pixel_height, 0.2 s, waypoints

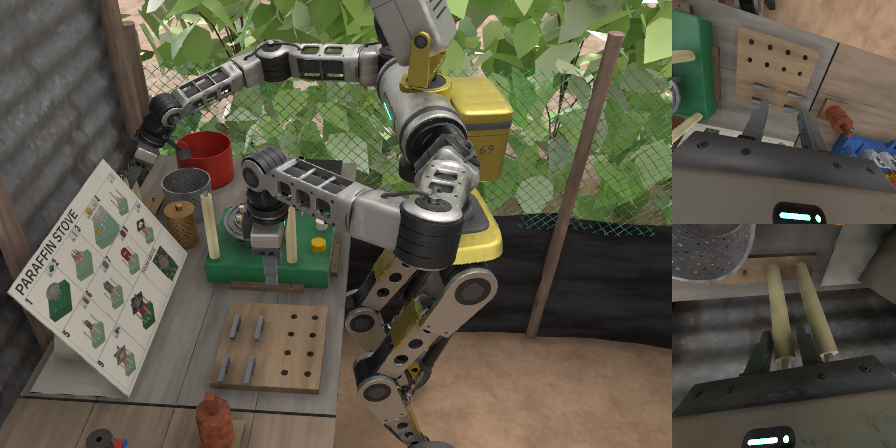R -495 816 1254, -54 84 -9, 15 -1 -99, 33. L -107 721 818, 0 100 0, -4 1 -100, 40. Base. Camera 947, 0 60 80, 100 0 0

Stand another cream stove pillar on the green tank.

R129178130500500500483 L272268226 B500500500
